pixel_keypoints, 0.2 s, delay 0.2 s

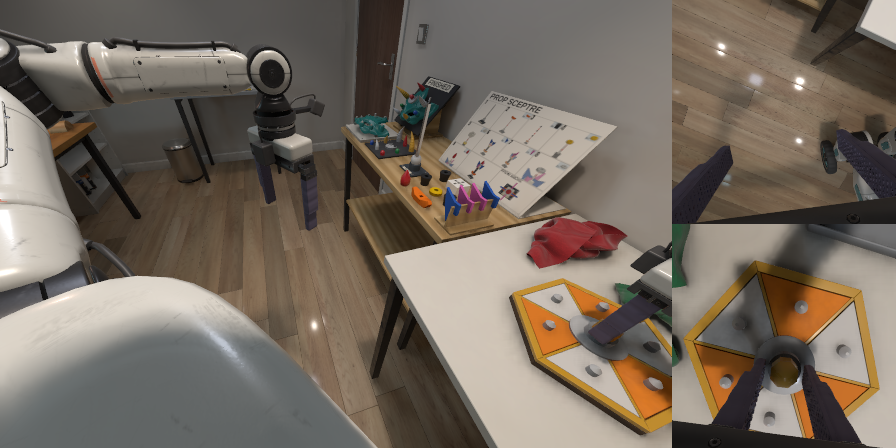R 480 181 420, 0 77 64, -92 24 -29, 45. L -102 -32 528, 0 77 64, 74 43 -52, 128. Base. Camera 467, 0 -77 -64

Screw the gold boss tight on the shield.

R833592499764629532781680466 B500500500
